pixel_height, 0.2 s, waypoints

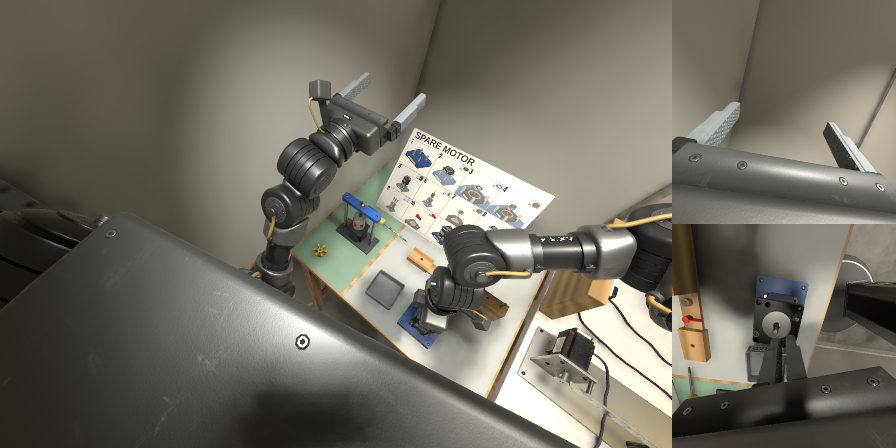R 220 653 144, 1 100 0, -34 1 -94, 7. L 96 248 434, 68 -20 70, 71 -7 -70, 110. Base. Camera 770, 0 85 53, 100 0 0

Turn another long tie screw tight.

R421312117500565501493 L389091522 B500500501
